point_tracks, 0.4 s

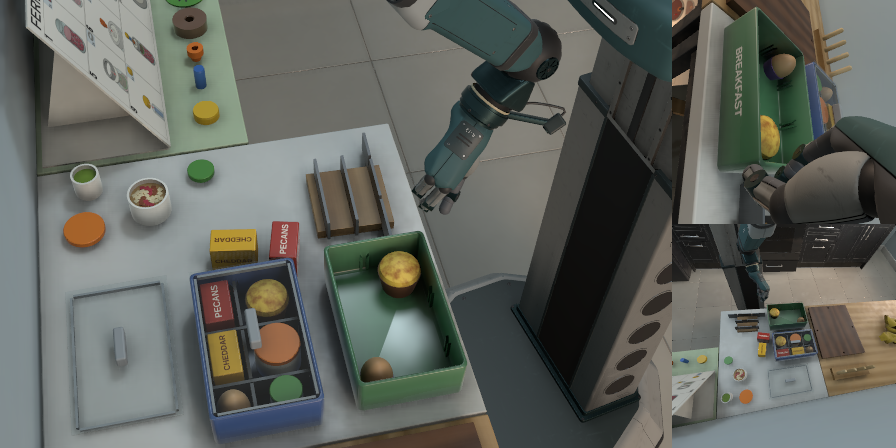R 122 -42 1284, -30 40 87, -55 67 -50, 0, tips 47 53 114, 22 59 124, 6 38 69. Camera 1076, 0 -62 -78
0: (463.4, 150.3, 1.180)
1: (429.6, 187.0, 1.289)
2: (422.1, 196.8, 1.279)
3: (0.047, 0.053, 0.114)
4: (0.022, 0.059, 0.124)
5: (0.006, 0.038, 0.069)

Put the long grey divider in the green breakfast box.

0: (440.4, 153.6, 1.192)
1: (410.4, 178.7, 1.306)
2: (403.8, 190.1, 1.298)
3: (0.048, 0.050, 0.116)
4: (0.020, 0.045, 0.119)
5: (0.006, 0.038, 0.068)
